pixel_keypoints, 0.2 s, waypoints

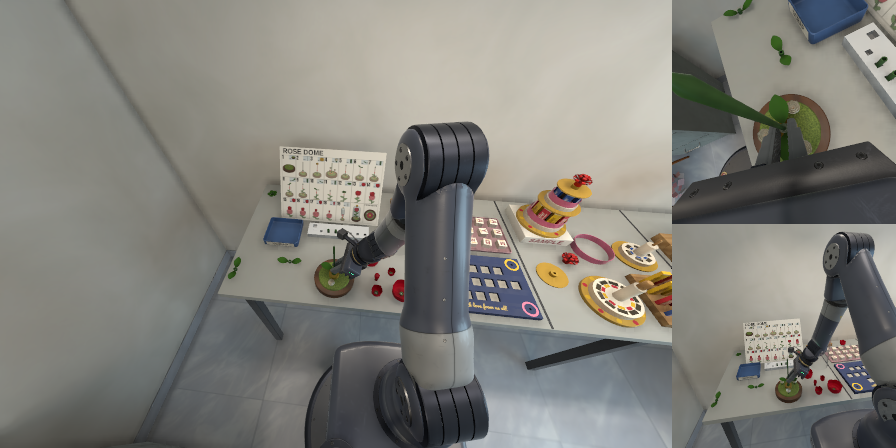R -1 146 781, -56 42 71, 25 -74 63, 13. Base. Head 6 50. Camera 779, 0 -64 -77

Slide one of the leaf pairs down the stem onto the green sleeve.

R521546500497568505500559496
